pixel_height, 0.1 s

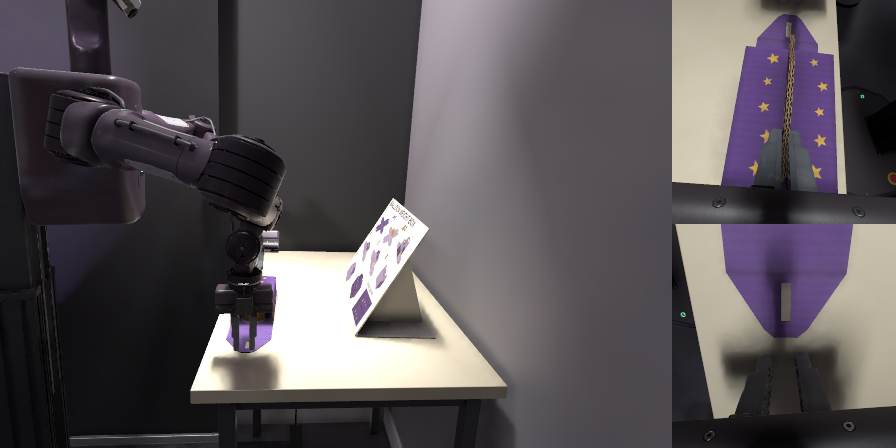R -166 439 807, 1 100 -5, 98 0 19, 20. L -190 383 1068, 6 76 -64, -100 0 -9, 4. Base. Camera 471, 1 22 98, 100 -5 0

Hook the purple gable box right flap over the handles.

R244345025500500500492 L255274086501500500496 B500500500
